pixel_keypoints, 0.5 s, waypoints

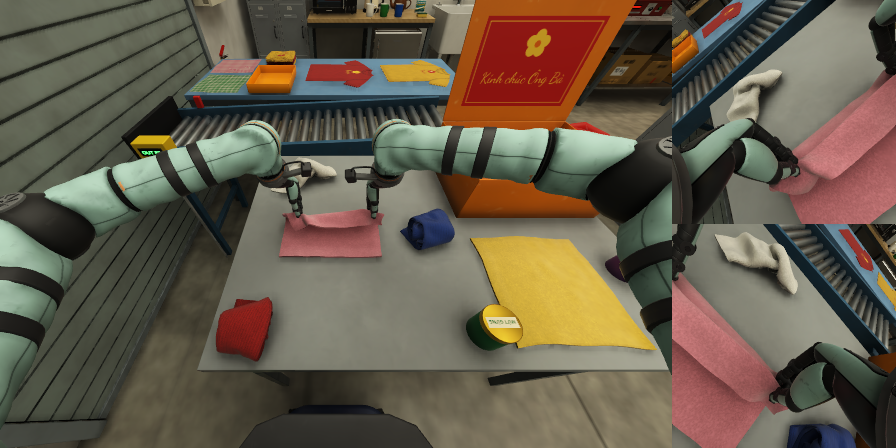R 90 -29 556, 0 87 50, 0 -50 87, 0, tips 11 30 105, 18 42 105, 3 44 106. L -94 -32 556, 17 85 50, 0 50 -86, 0, tips 13 -31 105, 18 -41 105, 4 -42 106. Base. Head 0 36. Camera 473, 0 -64 -77

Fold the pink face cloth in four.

R540424488537501476536497466t508540475i498476485m501483490 L446424488458500470461495472t506459474i496528483m500514491 B500500500
